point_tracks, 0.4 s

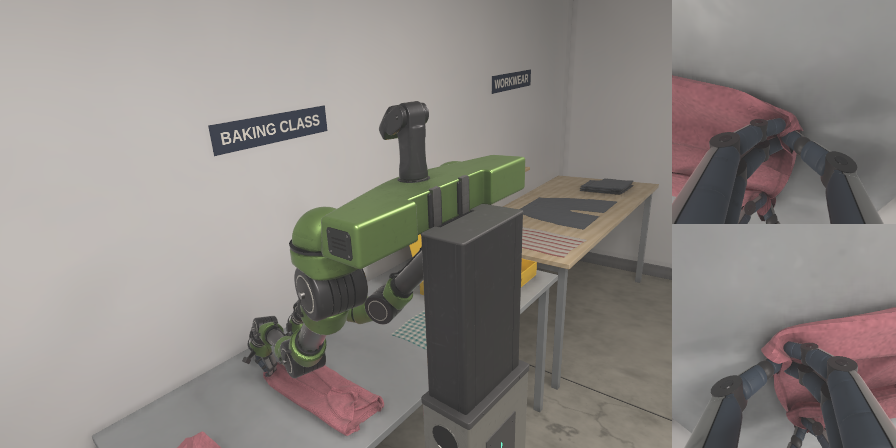R -147 500 1744, 0 97 24, 55 20 -81, 0, tips 0 -6 145, 12 8 146, -12 5 148. L -251 543 1655, 20 89 40, -78 -11 62, 0, tips 0 6 145, 12 -7 145, -12 -5 148. Base. Camera 1040, -10 -94 -32
0: (296.6, 323.1, 1.715)
1: (296.1, 350.3, 1.752)
2: (298.6, 352.5, 1.735)
3: (0.000, -0.006, 0.145)
4: (0.012, 0.008, 0.146)
5: (-0.012, 0.005, 0.148)
10: (258.5, 344.5, 1.607)
11: (265.2, 369.2, 1.661)
12: (268.9, 370.9, 1.649)
13: (0.000, 0.006, 0.145)
14: (0.012, -0.007, 0.145)
15: (-0.012, -0.005, 0.148)
base: (0.000, 0.000, 0.000)

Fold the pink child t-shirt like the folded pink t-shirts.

0: (297.0, 318.8, 1.704)
1: (295.9, 346.0, 1.742)
2: (298.4, 348.2, 1.726)
3: (0.000, 0.018, 0.131)
4: (0.012, -0.010, 0.137)
5: (-0.012, -0.016, 0.136)
10: (258.3, 340.4, 1.596)
11: (264.9, 365.1, 1.652)
12: (268.6, 366.8, 1.640)
13: (0.000, -0.017, 0.131)
14: (0.012, 0.008, 0.138)
15: (-0.012, 0.016, 0.136)
